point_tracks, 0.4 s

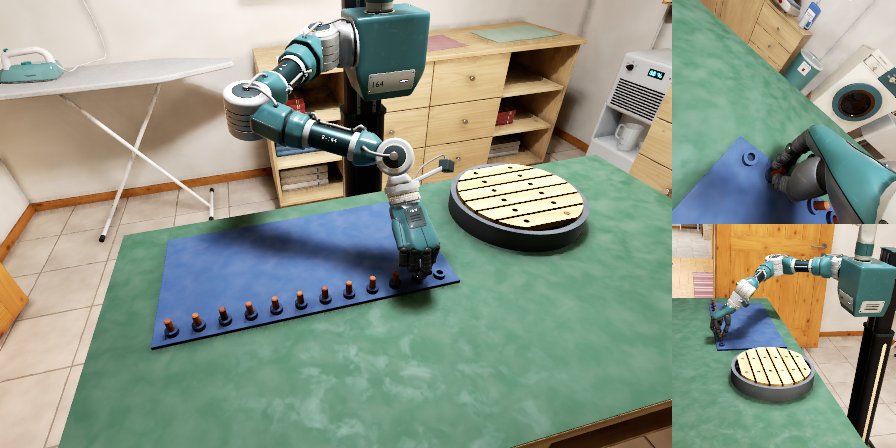R 165 88 767, 4 79 61, 30 57 -77, 5, tips 15 35 125, 25 53 126, 6 56 126, -10 40 66, -21 39 59. Base. Camera 586, -4 -79 -61
0: (424.2, 219.0, 0.694)
1: (415.4, 263.2, 0.776)
2: (421.0, 271.4, 0.758)
3: (0.015, 0.035, 0.125)
4: (0.025, 0.053, 0.126)
5: (0.006, 0.056, 0.126)
6: (-0.010, 0.040, 0.066)
7: (-0.021, 0.039, 0.059)
base: (0.000, 0.000, 0.000)

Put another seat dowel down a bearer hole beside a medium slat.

0: (428.3, 203.3, 0.675)
1: (419.3, 251.1, 0.756)
2: (424.2, 257.6, 0.740)
3: (0.015, 0.043, 0.123)
4: (0.023, 0.050, 0.126)
5: (0.006, 0.052, 0.125)
6: (-0.010, 0.040, 0.062)
7: (-0.021, 0.039, 0.056)
